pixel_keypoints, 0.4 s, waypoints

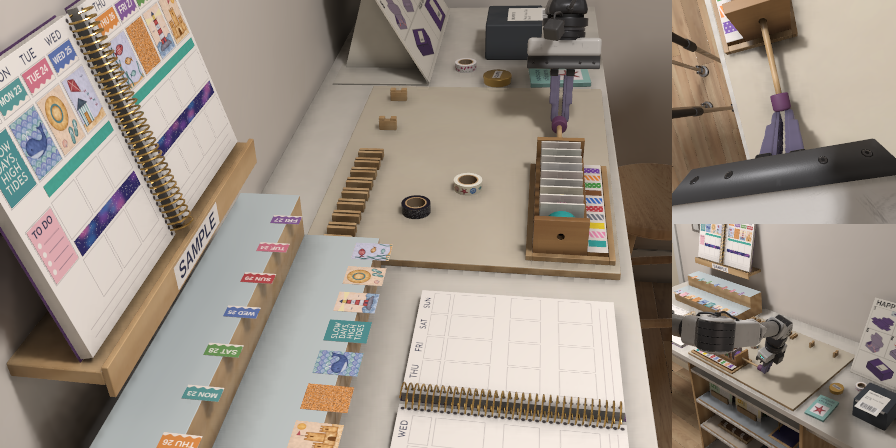R 362 -178 1343, 0 98 21, -97 -5 22, 5. Camera 647, -8 -84 -53

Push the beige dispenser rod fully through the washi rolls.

R725244455730363455710361457
